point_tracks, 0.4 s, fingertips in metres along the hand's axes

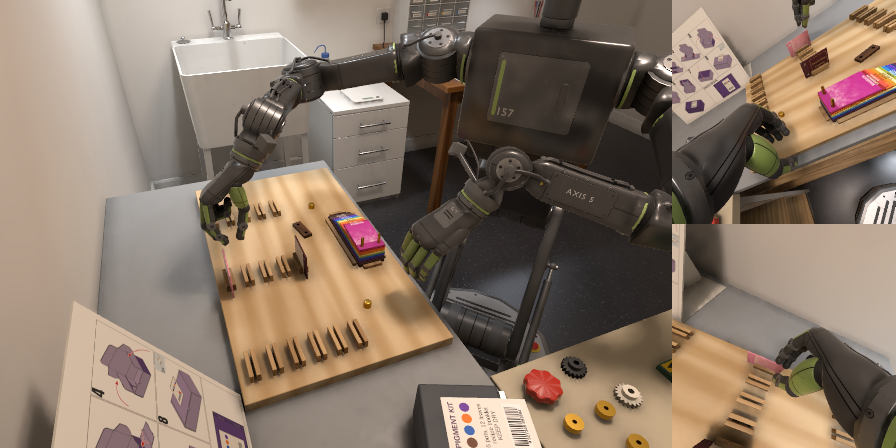R -197 21 829, 14 93 35, -94 24 -25, 13, tips 15 33 125, 23 61 125, 7 61 125, -10 40 66, -21 39 60. L 160 67 809, -6 72 69, 91 -24 33, 35, tips 15 -22 125, 21 -71 125, 4 -72 126, -12 -73 122, -27 -75 109. Base. Camera 618, 0 -81 -59
0: (215.7, 172.7, 0.787)
1: (239.5, 232.1, 0.833)
2: (221.8, 236.4, 0.824)
3 thumb: (0.015, 0.033, 0.125)
4 index: (0.023, 0.061, 0.125)
5 middle: (0.007, 0.061, 0.125)
6 ring: (-0.010, 0.040, 0.066)
7 little: (-0.021, 0.039, 0.060)
10: (436.3, 211.0, 0.726)
11: (434.7, 255.4, 0.818)
12: (409.3, 263.3, 0.800)
13 thumb: (0.015, -0.022, 0.125)
14 index: (0.021, -0.071, 0.125)
15 middle: (0.004, -0.072, 0.126)
16 ring: (-0.012, -0.073, 0.122)
17 little: (-0.027, -0.075, 0.109)
base: (0.000, 0.000, 0.000)

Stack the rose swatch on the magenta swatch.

0: (211.2, 182.1, 0.791)
1: (231.1, 242.3, 0.834)
2: (212.8, 245.9, 0.824)
3 thumb: (0.015, 0.032, 0.125)
4 index: (0.023, 0.062, 0.125)
5 middle: (0.007, 0.062, 0.126)
7 little: (-0.022, 0.039, 0.059)
10: (436.3, 211.1, 0.726)
11: (434.7, 255.4, 0.818)
12: (409.2, 263.4, 0.800)
13 thumb: (0.015, -0.021, 0.125)
14 index: (0.021, -0.072, 0.126)
